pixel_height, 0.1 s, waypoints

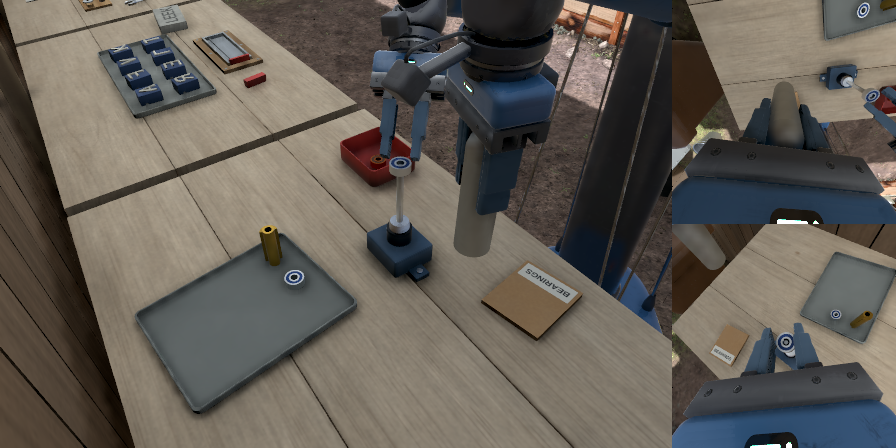R 59 394 574, -18 70 -69, -97 0 25, 28. L 118 317 395, 0 100 1, -23 -1 97, 37. Base. Camera 591, -5 67 74, 100 7 0

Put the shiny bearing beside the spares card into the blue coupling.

R400148198500500499486 L481182276500500500490 B500500500
